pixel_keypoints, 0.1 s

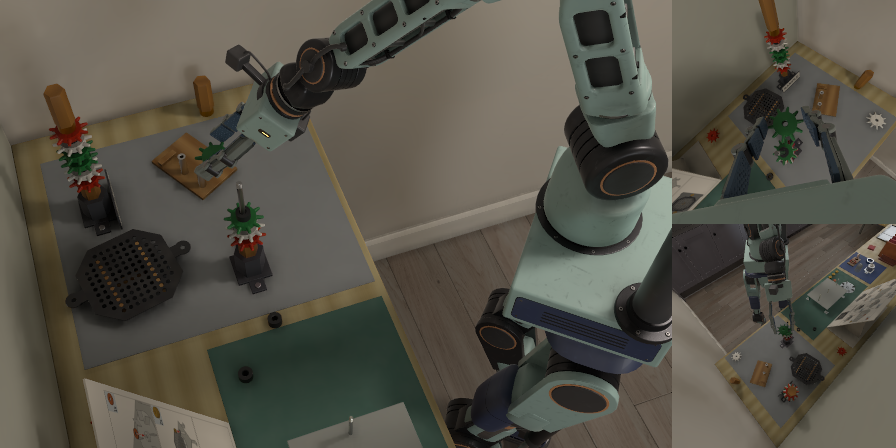R -175 -109 1335, -61 32 73, 23 -80 55, 61. Base. Camera 2111, 0 -56 -83

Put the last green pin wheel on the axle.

R442355488390437489404377487
